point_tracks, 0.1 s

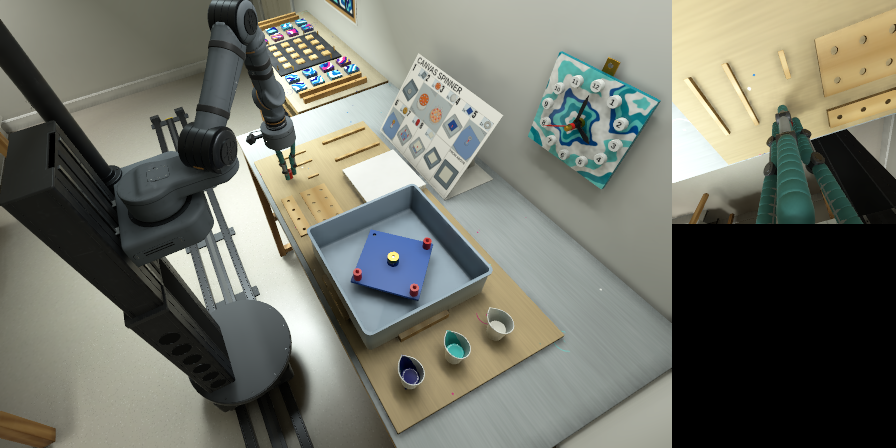R -161 -175 1288, 9 63 77, 76 46 -46, 20. Base. Camera 1737, -9 -63 -77
0: (280.6, 143.9, 1.196)
1: (283.7, 169.4, 1.298)
2: (291.9, 174.0, 1.279)
base: (0.000, 0.000, 0.000)

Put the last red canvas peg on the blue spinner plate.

0: (281.0, 138.2, 1.169)
1: (284.9, 165.2, 1.269)
2: (291.7, 169.0, 1.254)
